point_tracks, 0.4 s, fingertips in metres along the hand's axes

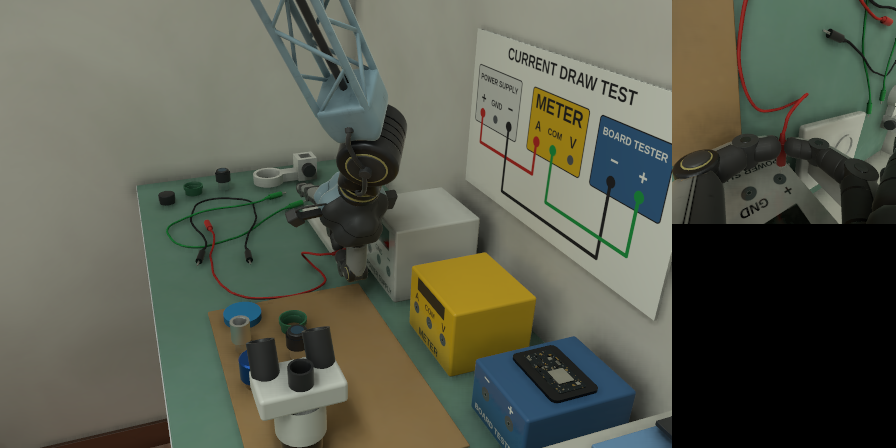R 5 46 1054, -15 53 83, -28 -83 48, 2, tips 0 -16 157, 30 126 156, 0 10 160, -30 125 155. Camera 1321, -1 -89 -45
0: (350.5, 210.7, 0.954)
1: (340.0, 256.7, 1.049)
2: (336.2, 245.1, 1.060)
3 thumb: (0.000, -0.016, 0.157)
4 index: (0.030, 0.126, 0.156)
5 middle: (0.000, 0.010, 0.160)
6 ring: (-0.030, 0.125, 0.155)

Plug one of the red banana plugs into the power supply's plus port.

0: (355.7, 209.5, 0.957)
1: (344.0, 255.4, 1.052)
2: (340.6, 245.0, 1.062)
3 thumb: (0.000, 0.003, 0.145)
4 index: (0.030, 0.125, 0.156)
5 middle: (0.000, -0.020, 0.137)
6 ring: (-0.030, 0.126, 0.155)
